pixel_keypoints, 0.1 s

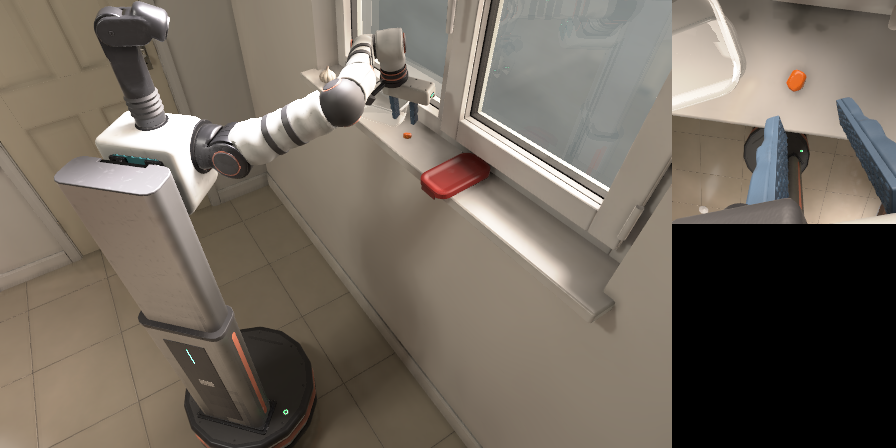R 166 -295 1152, 20 55 81, 81 38 -45, 43. Camera 1833, -6 -70 -71

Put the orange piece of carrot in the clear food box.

R559289522553336522573346521
